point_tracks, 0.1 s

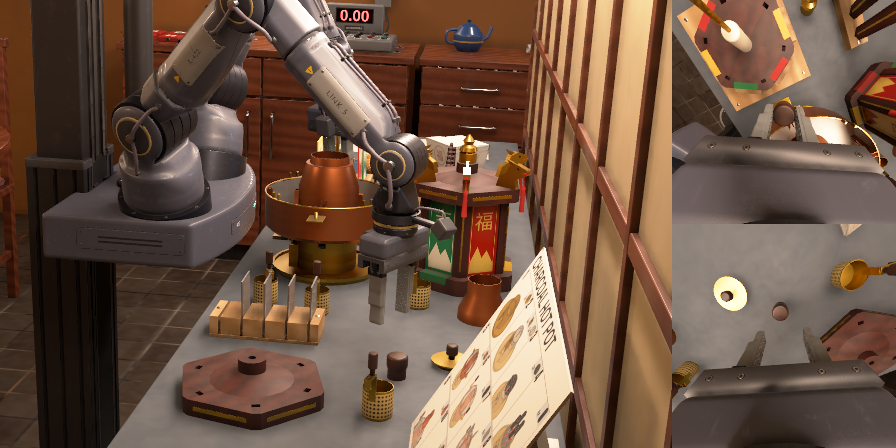R 79 125 1515, -5 96 28, -62 20 -76, 54. L 9 -119 2092, 9 90 43, 79 20 -58, 30. Base. Camera 651, 4 -96 -28
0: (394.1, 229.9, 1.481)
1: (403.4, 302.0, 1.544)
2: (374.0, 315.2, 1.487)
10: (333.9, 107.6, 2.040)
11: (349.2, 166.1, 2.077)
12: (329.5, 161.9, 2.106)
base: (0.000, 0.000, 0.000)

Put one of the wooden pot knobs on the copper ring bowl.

0: (402.9, 246.0, 1.480)
1: (412.4, 317.6, 1.542)
2: (383.4, 331.5, 1.485)
10: (334.1, 107.9, 2.041)
11: (348.2, 166.1, 2.079)
12: (330.8, 162.4, 2.105)
